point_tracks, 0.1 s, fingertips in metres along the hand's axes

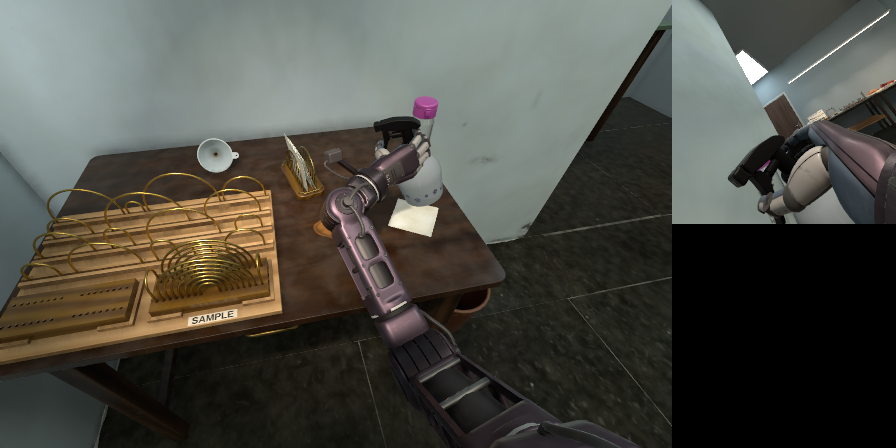R 122 -163 605, 17 -65 74, 91 -18 -37, 55, tips 13 3 105, 17 70 105, 4 71 105, -11 76 102, -23 68 91. Base. Head -12 46. Camera 1245, 0 -70 -72
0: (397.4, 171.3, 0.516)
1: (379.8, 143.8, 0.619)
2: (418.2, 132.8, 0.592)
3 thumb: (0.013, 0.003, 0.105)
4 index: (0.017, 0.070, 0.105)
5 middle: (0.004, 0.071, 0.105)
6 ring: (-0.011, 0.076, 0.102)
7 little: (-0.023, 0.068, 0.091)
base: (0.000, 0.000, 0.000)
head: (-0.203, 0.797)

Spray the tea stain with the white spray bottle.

0: (419.2, 184.5, 0.497)
1: (402.4, 154.5, 0.599)
2: (433.4, 141.1, 0.571)
3 thumb: (0.013, 0.012, 0.105)
4 index: (0.018, 0.067, 0.105)
5 middle: (0.004, 0.070, 0.105)
6 ring: (-0.011, 0.075, 0.102)
7 little: (-0.023, 0.067, 0.092)
head: (-0.201, 0.796)
